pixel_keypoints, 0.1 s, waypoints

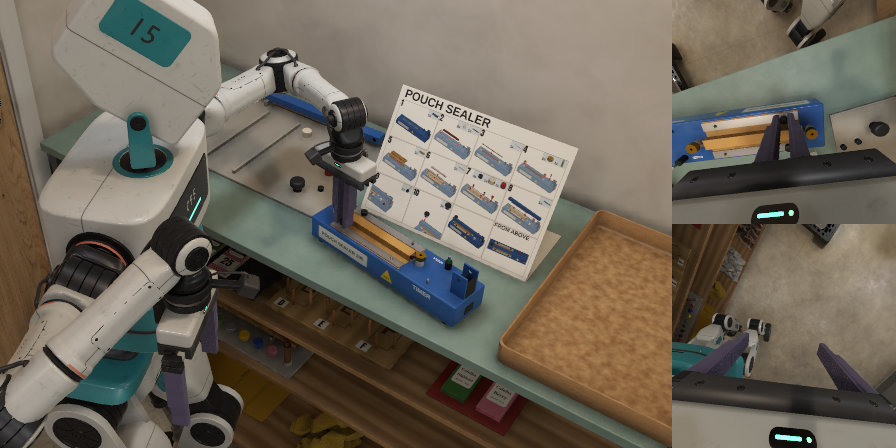R -205 228 1269, -3 77 63, -18 62 -77, 128. L 16 -12 1849, -3 78 63, -72 -45 53, 14. Base. Camera 1250, 3 -77 -63

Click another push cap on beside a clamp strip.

R354645500 L508423501503487500511496502 B500500500
